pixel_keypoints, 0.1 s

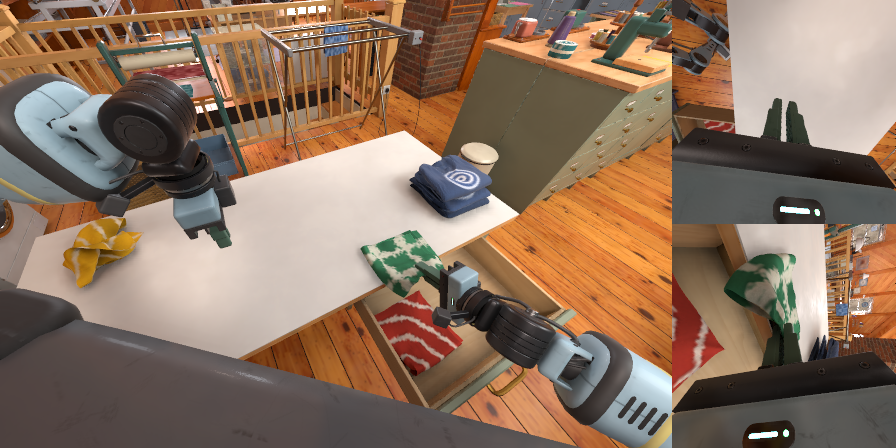R 199 104 545, -42 -33 84, -19 -88 -44, 3. L -197 23 409, -2 64 77, -40 -70 58, 8. Base. Head 12 50. Camera 1318, 0 -64 -77

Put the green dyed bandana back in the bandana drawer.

R640616456591577469590568477 L356439501386507504388529497 B500500500
